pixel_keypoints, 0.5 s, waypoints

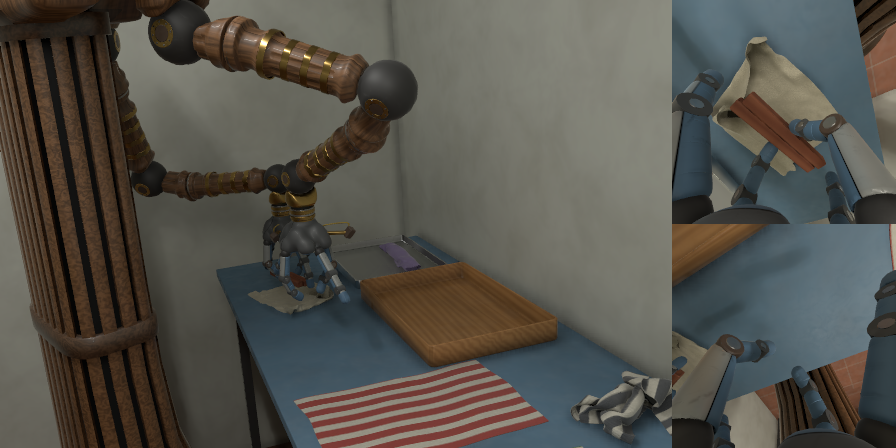R -64 161 1670, 8 96 27, -80 22 -55, 40, tips 0 -30 179, 146 0 157, 0 30 179, -146 0 158. L -139 145 1999, 8 96 26, -80 22 -55, 31, tips 0 24 179, 115 0 177, 0 -27 178, -116 0 177. Base. Camera 725, -8 -96 -26

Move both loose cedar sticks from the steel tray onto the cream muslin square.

R469527500t500500500i499500500m500500500r500500500 L448521502446582504457577500t500491496i500500500m501511495r500500500 B500500500
